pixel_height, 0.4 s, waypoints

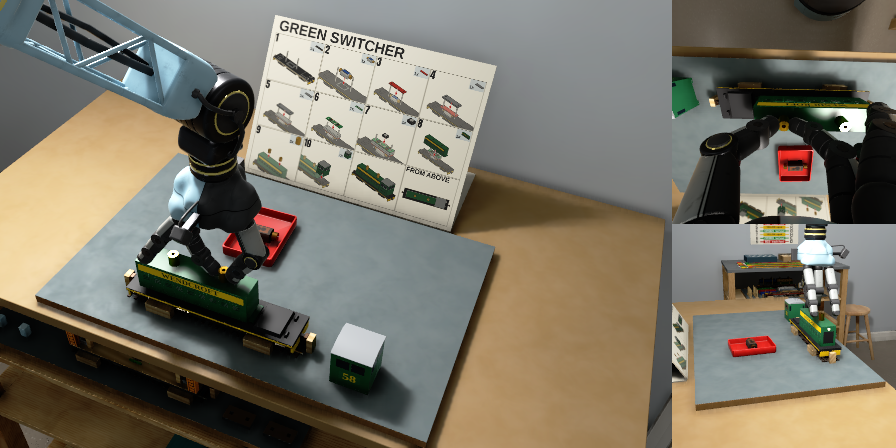R -128 726 721, 0 100 1, -92 0 40, 10, tips 0 -18 175, 30 110 169, 0 15 178, -30 110 168. Camera 857, 3 66 75, 100 -5 0

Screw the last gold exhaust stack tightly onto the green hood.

R221265132500591500490t500506497i500492505m500488496r500489506
